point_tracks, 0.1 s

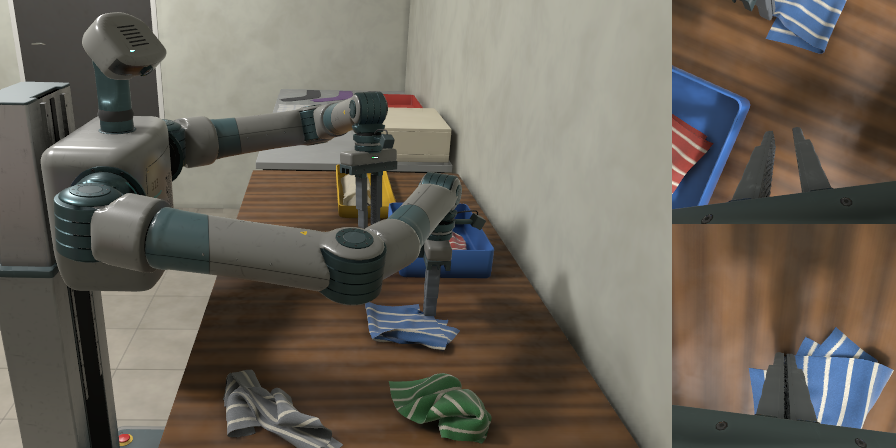R 197 178 1337, -2 93 36, -1 36 -93, 2. L 77 -5 1468, 2 97 24, -83 15 -54, 25. Base. Camera 676, 2 -93 -37
0: (433.2, 255.4, 1.294)
1: (428.0, 305.1, 1.347)
2: (429.4, 310.2, 1.326)
10: (367.9, 169.3, 1.439)
11: (360.4, 222.2, 1.456)
12: (375.9, 219.3, 1.480)
base: (0.000, 0.000, 0.000)

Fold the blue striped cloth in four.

0: (432.7, 252.2, 1.287)
1: (427.2, 301.9, 1.341)
2: (428.5, 306.6, 1.322)
10: (368.4, 170.0, 1.438)
11: (360.0, 222.6, 1.458)
12: (377.4, 220.5, 1.474)
base: (0.000, 0.000, -0.001)
